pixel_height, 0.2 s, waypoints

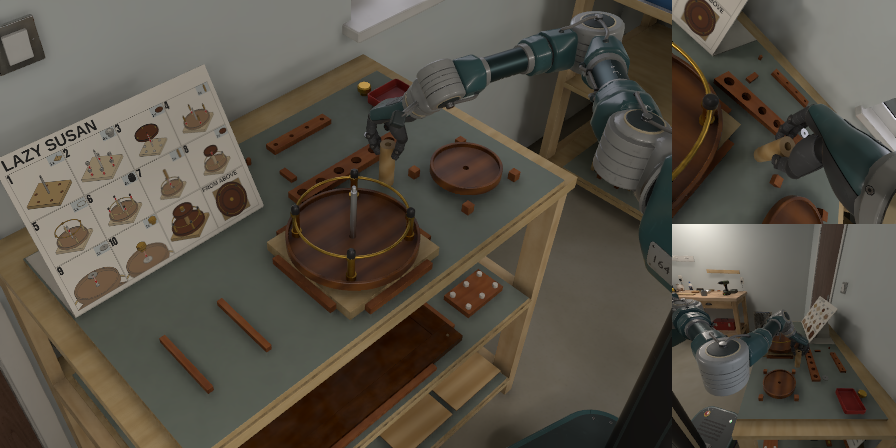R 99 964 1187, 2 100 2, -77 1 64, 22, tips 15 26 124, 24 61 125, 6 65 125, -10 43 56, -22 42 51. Base. Camera 1066, 0 70 71, 100 0 0

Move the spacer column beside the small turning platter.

R386149102500500500502t500498500i500502500m500502500r500500500l500500500 B500500500
